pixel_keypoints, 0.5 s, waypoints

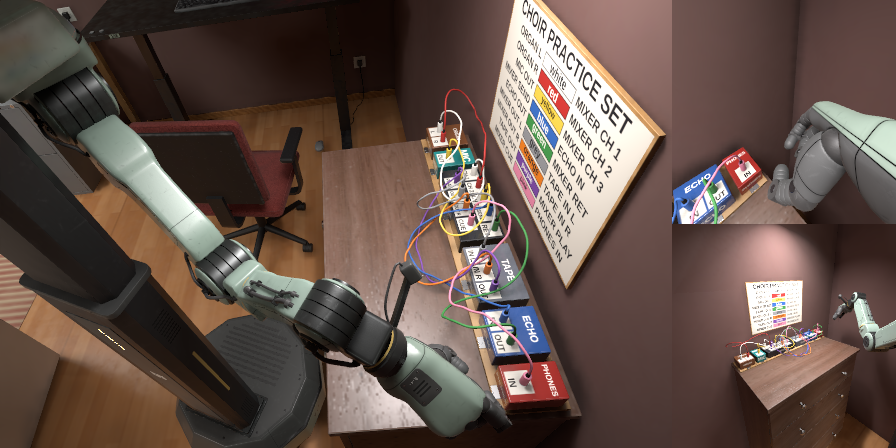R 202 231 580, 58 27 77, 52 61 -60, 16, tips 22 32 129, 23 81 130, 8 52 89, -13 48 80. Base. Camera 797, -12 -64 -76

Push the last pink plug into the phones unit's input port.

R596748487618722493638757489t500500500i500501500m500501499r500500500 B500500500
